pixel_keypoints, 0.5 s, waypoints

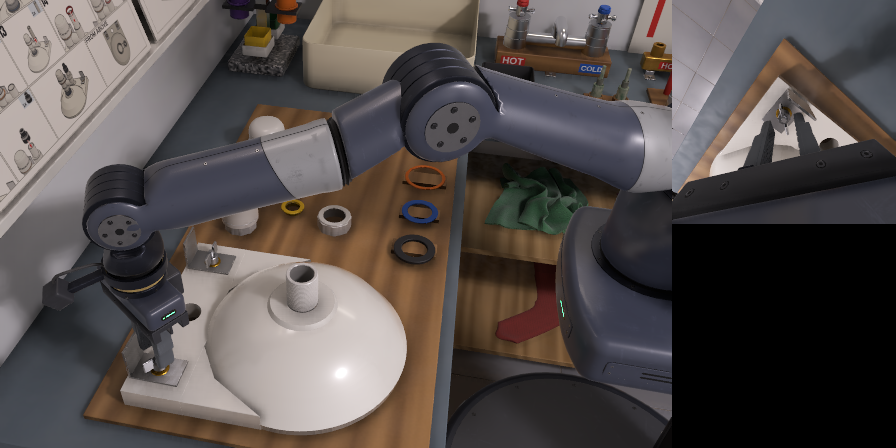R -223 153 817, -2 76 65, -70 -48 53, 29. Base. Camera 1494, 2 -76 -65

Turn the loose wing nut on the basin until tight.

R303582500340677524300690477 B500500500
